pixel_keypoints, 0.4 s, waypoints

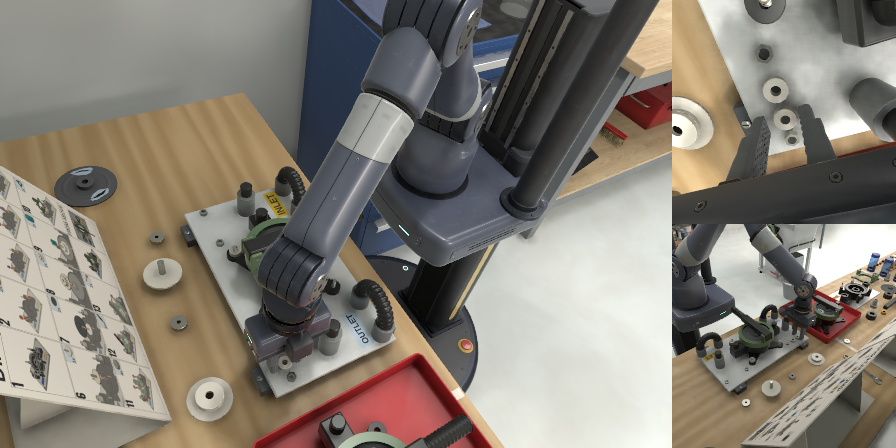R -78 204 780, -13 66 74, 86 -30 41, 30. Base. Camera 740, 13 -66 -74

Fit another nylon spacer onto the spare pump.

R452640505
